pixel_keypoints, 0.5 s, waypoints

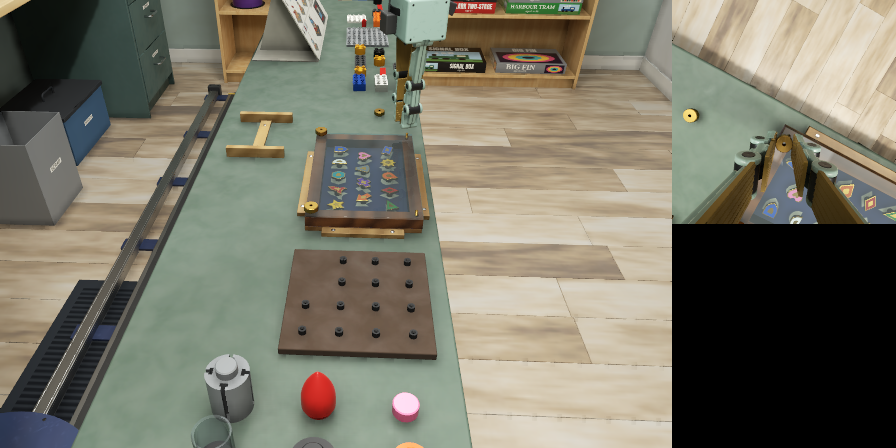R 142 -226 1153, 0 80 60, 30 57 -76, 23. Base. Camera 589, 0 -80 -60

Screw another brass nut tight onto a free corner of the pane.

R574255501568337493573343508 B500500500
